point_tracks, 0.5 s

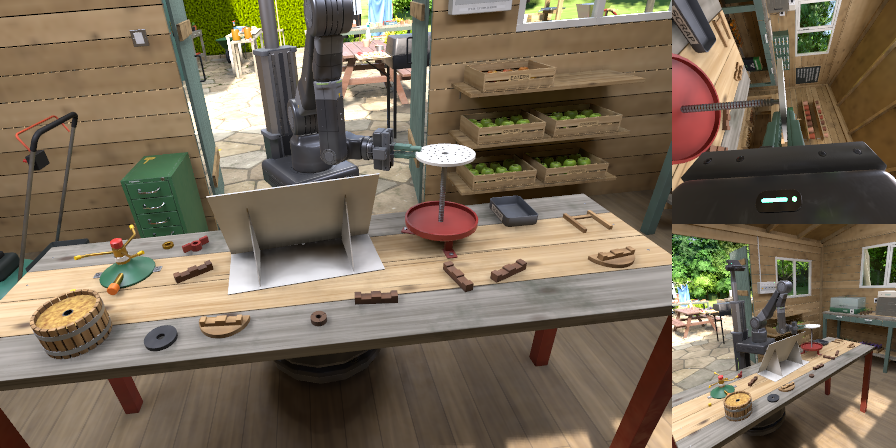R 224 -199 1126, 91 15 -39, -7 -87 -49, 7. Base. Camera 663, -7 -87 -50
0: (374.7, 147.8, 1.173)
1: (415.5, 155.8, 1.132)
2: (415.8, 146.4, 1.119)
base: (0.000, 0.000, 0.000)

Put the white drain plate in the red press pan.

0: (375.2, 167.8, 1.203)
1: (415.0, 174.9, 1.161)
2: (415.1, 168.4, 1.151)
